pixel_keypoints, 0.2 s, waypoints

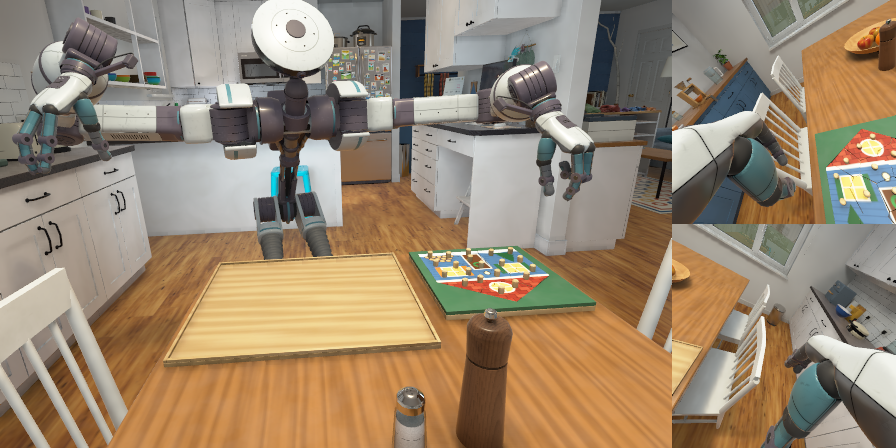R -526 -132 778, 4 95 30, -29 30 -91, 119, tips 21 -14 152, 30 130 154, 6 130 155. L 493 -75 854, 4 95 32, -45 -27 85, 11, tips 22 -36 153, 24 -80 155, 9 -54 93. Base. Camera 407, -4 -95 -31

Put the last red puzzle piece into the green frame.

R224309500269395501206411500t500500500i500500500 L734353509718434512732439503t500500499i500500500m500500500 B500500500
